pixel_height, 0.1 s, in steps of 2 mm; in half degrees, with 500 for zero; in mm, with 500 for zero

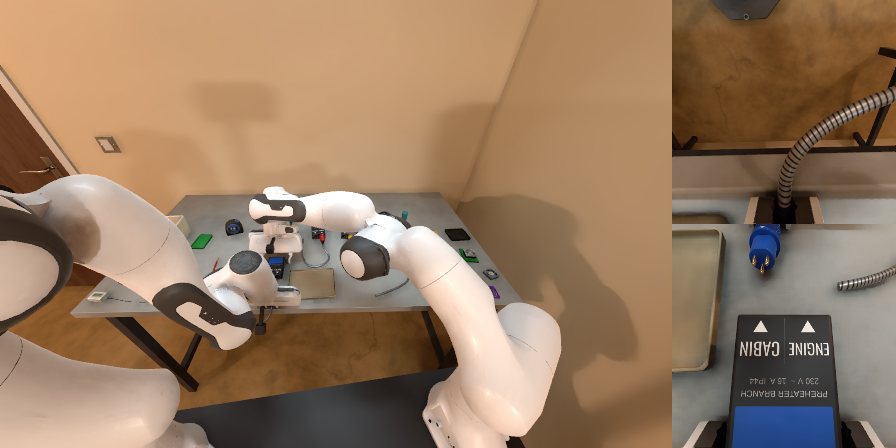R -232 660 622, 2 85 -53, -100 0 -4, 75. L -210 664 433, 0 97 24, -100 0 1, 13. Camera 1528, 0 61 79, 100 0 0

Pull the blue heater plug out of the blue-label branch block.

R276260435500500500500 L271303434500500500487
